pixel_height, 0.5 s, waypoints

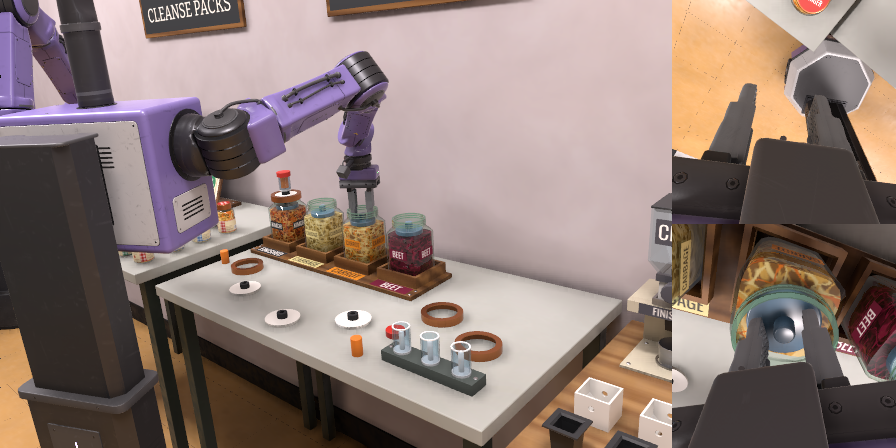R 27 452 1484, 0 100 0, 96 0 -27, 32. L -634 331 1508, 0 100 0, 94 0 -34, 46. Base. Camera 593, -3 30 95, 100 9 0

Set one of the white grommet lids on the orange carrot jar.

R360196184500501501500 L102187262500500500500 B500500500
